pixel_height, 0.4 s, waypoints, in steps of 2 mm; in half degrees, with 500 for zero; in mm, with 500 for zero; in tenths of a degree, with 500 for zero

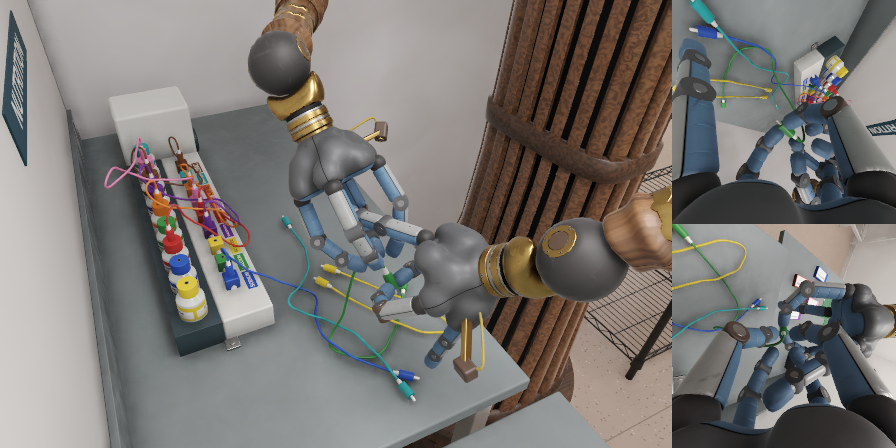R 56 477 527, 45 76 -46, -13 -45 -88, 28, tips 0 -24 179, 24 0 179, 0 24 179, -24 0 179. L 77 524 509, -58 65 50, -64 1 -76, 6, tips 0 12 162, 129 0 171, 0 -13 162, -124 0 174. Base. Camera 1562, 0 63 78, 100 -1 0

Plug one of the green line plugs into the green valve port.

R376255540498502502496t500503500i497500500m500497500r503500500 L387285519500500500494t500481484i500500500m500528475r495500496 B500500501
